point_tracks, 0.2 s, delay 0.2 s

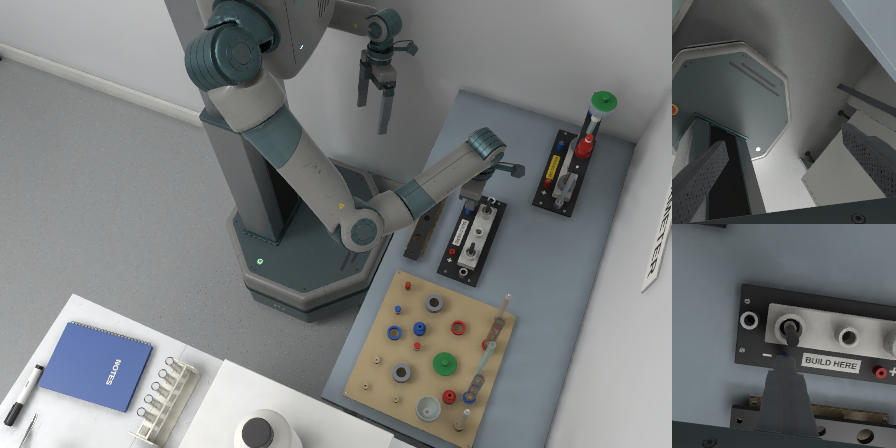R 341 -50 1673, 6 45 89, -41 82 -39, 0. L 97 -293 1788, -8 74 67, 36 65 -67, 128. Base. Camera 2309, -6 -45 -89
0: (476.1, 179.1, 1.567)
1: (471.3, 200.1, 1.677)
2: (468.7, 206.5, 1.670)
10: (376.0, 75.0, 1.708)
11: (381.9, 129.6, 1.738)
12: (360.3, 100.2, 1.838)
base: (0.000, 0.000, 0.000)

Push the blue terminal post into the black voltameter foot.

0: (476.3, 177.6, 1.559)
1: (473.3, 194.4, 1.675)
2: (467.3, 208.9, 1.658)
10: (375.6, 74.8, 1.707)
11: (381.5, 129.3, 1.738)
12: (359.9, 100.0, 1.838)
